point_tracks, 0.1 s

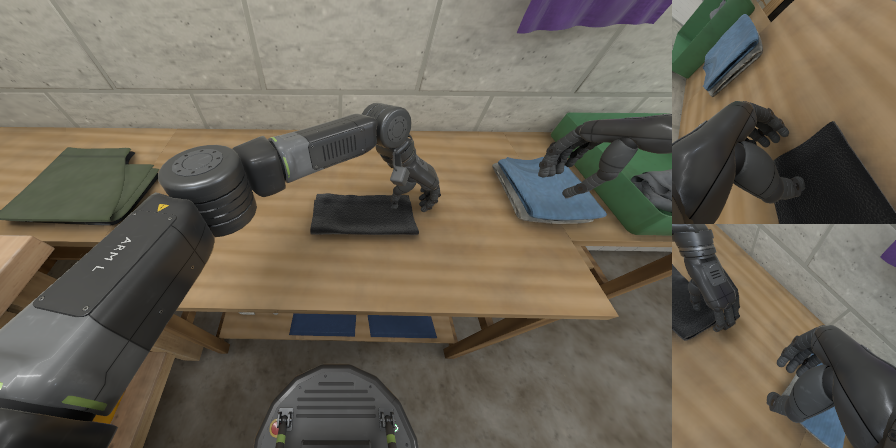R 383 -75 423, -13 61 78, -25 -78 57, 35, tips 15 22 124, 21 72 125, 4 72 125, -12 72 121, -28 75 109. L 178 -45 595, -7 59 81, -100 -3 -6, 55, tips 15 -12 124, 21 -82 125, 4 -82 125, -13 -83 122, -28 -85 109. Base. Head 0 46. Camera 1268, 0 -58 -81
0: (634.6, 111.4, 0.329)
1: (571.5, 190.3, 0.407)
2: (547.0, 168.5, 0.438)
3: (0.015, 0.022, 0.124)
4: (0.021, 0.072, 0.125)
5: (0.004, 0.072, 0.125)
6: (-0.012, 0.072, 0.121)
7: (-0.028, 0.075, 0.109)
10: (427.2, 165.5, 0.498)
11: (393.5, 203.6, 0.592)
12: (424.2, 204.7, 0.597)
13: (0.015, -0.012, 0.124)
14: (0.021, -0.082, 0.125)
15: (0.004, -0.082, 0.125)
16: (-0.013, -0.083, 0.122)
17: (-0.028, -0.085, 0.109)
base: (0.000, 0.000, 0.000)
head: (0.001, 0.799)

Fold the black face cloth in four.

0: (634.8, 111.4, 0.329)
1: (571.6, 190.3, 0.407)
2: (547.1, 168.4, 0.438)
10: (425.8, 170.2, 0.506)
11: (392.8, 206.9, 0.601)
12: (423.0, 208.0, 0.605)
13: (0.015, -0.012, 0.125)
17: (-0.027, -0.085, 0.109)
head: (-0.002, 0.798)
